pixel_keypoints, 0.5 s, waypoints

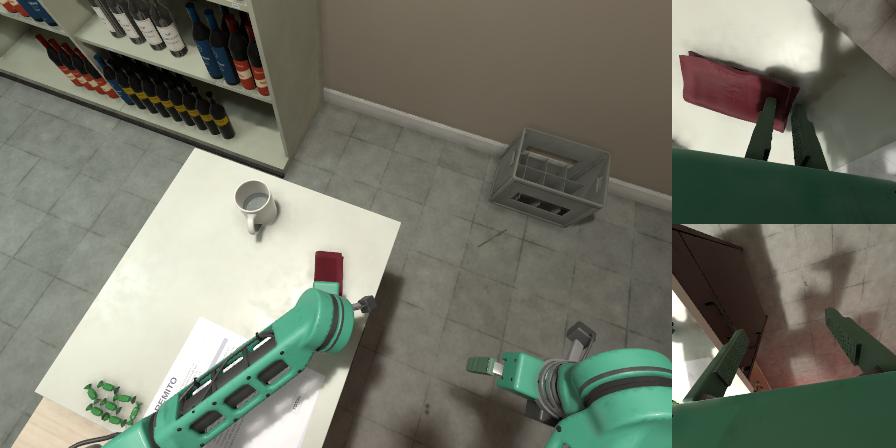R 278 252 528, 0 36 93, 93 35 -14, 104. L -19 182 712, 1 17 99, -5 98 -17, 21. Base. Head 22 69. Camera 1551, 0 -36 -93

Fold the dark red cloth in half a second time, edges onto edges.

R715742500 L488639506490629512491607503 B500500500
